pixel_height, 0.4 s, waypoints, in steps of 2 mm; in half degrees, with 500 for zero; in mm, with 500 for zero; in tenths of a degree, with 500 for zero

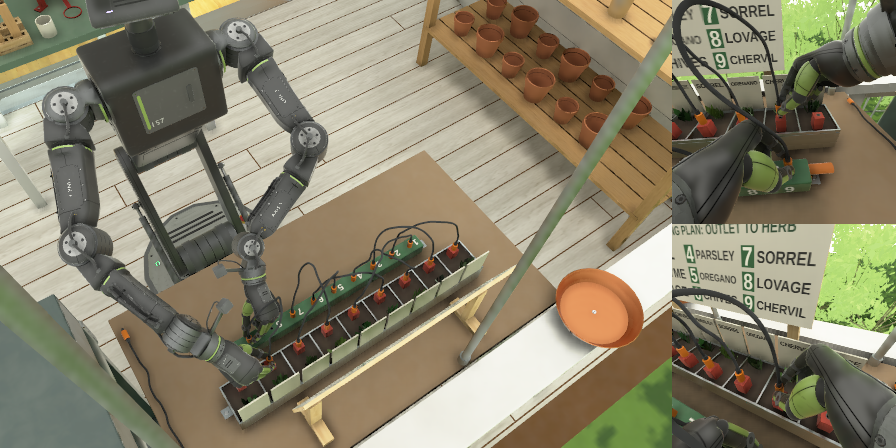R -123 1294 440, 47 81 35, 62 -2 -78, 1, tips 15 36 124, 16 58 125, 7 45 63, -10 43 56, -22 42 51. L -174 1340 516, -34 83 -44, -74 5 67, 0, tips 15 -38 124, 15 -60 126, 7 -45 62, -10 -43 56, -22 -42 51. Base. Camera 2206, 2 85 53, 100 -3 0

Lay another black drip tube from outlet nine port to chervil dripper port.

R267360452500500500499t503527488i505473487m500500500r499500501l500500500 L248336429501500500500t504470485i507532484m500500500r500500500l500500500
